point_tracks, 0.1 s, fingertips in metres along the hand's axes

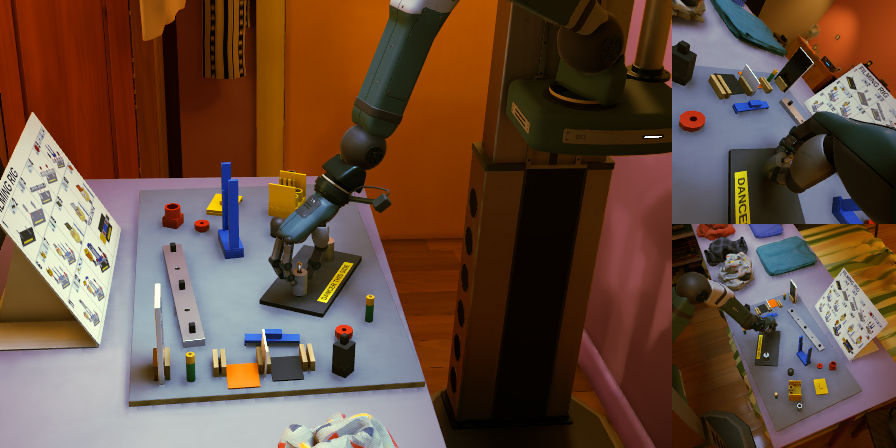R -59 84 1616, -5 89 46, -88 18 -44, 17, tips 14 31 124, 22 63 125, 4 63 126. Base. Camera 885, 4 -89 -46
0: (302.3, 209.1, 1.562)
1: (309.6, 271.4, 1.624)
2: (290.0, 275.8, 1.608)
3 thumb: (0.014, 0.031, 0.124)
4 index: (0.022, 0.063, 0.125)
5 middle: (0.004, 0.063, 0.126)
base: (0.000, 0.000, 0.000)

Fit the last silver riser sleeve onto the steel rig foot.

0: (310.8, 207.6, 1.562)
1: (313.8, 270.8, 1.621)
2: (302.4, 273.4, 1.612)
3 thumb: (0.017, 0.054, 0.115)
4 index: (0.020, 0.046, 0.118)
5 middle: (0.005, 0.051, 0.120)
